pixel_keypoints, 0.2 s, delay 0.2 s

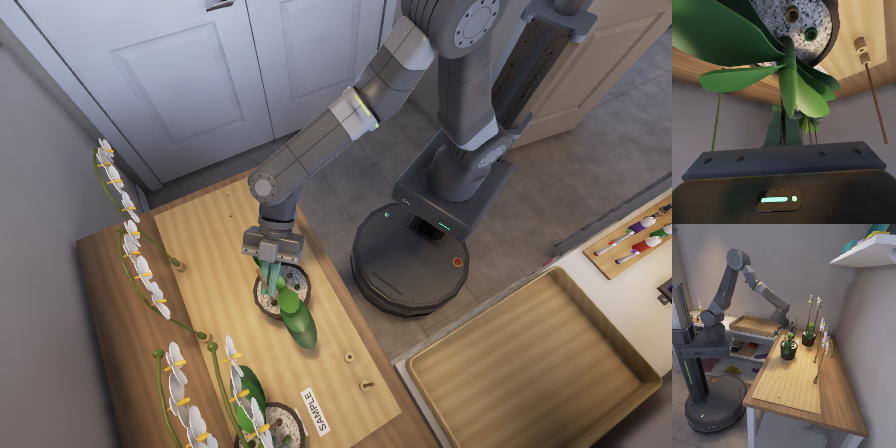R -138 132 669, -16 95 26, 98 18 -6, 4. Base. Camera 874, 2 -45 -89

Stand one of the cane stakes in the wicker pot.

R439513501419591504444598501 B500500500
